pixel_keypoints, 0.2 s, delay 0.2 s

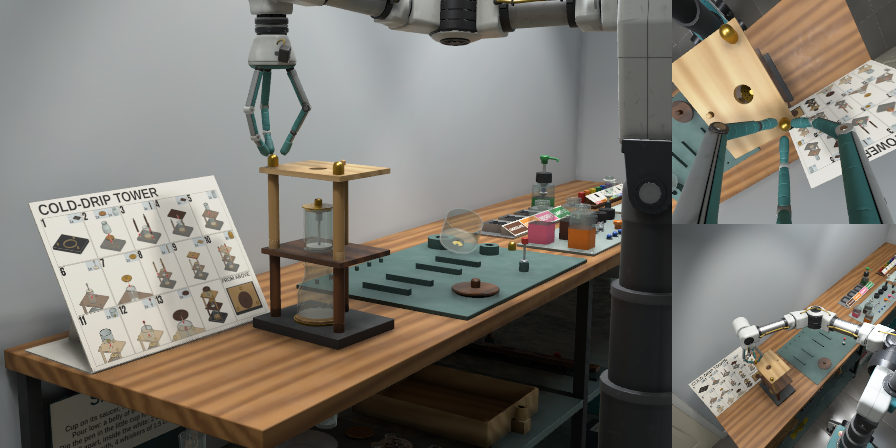R -113 -136 1694, 0 98 18, -98 -3 19, 24, tips 0 -18 199, 16 10 199, -16 10 199. Base. Camera 518, 0 -98 -19

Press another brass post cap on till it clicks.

R435283500450383499423382500t500500500i500500500m500500500 B500500500
